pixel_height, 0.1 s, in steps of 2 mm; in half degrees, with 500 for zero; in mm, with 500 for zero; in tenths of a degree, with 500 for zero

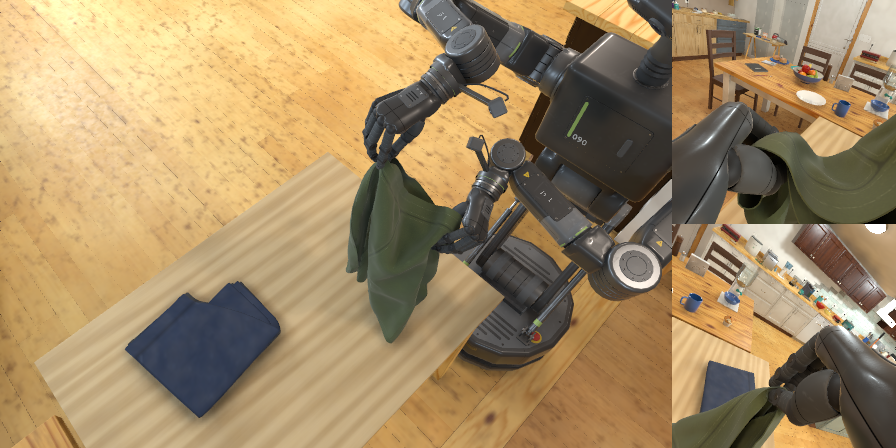R 76 654 546, -35 91 -21, -79 -41 -47, 0, tips 16 37 124, 22 51 126, 4 47 126, -12 47 122, -27 49 110. L 194 851 495, -78 59 -22, -12 20 97, 0, tips 15 -39 125, 21 -53 126, 3 -49 127, -12 -47 121, -28 -49 109. Base. Camera 1965, 0 85 53, 100 1 0

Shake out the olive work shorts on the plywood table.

R375154656500498500500t505541476i495473486m501487492r500500500l500500500 L435238569497506492500t506455473i497526486m503515491r500499500l500500500
